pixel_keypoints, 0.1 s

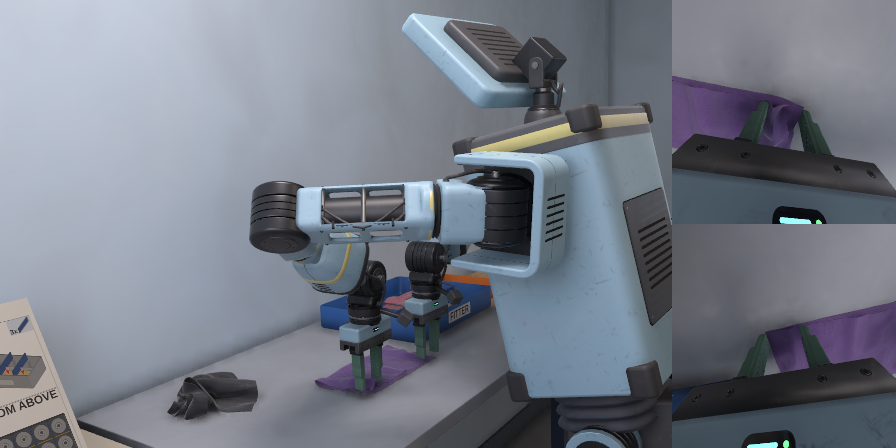R 204 278 1596, 4 99 14, -61 14 -78, 44. L 64 309 1426, 6 99 15, -62 15 -77, 44. Base. Camera 534, -5 -99 -14

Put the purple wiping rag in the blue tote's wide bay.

R589596499598668500582680497 L528630498520726496540710500 B500500500
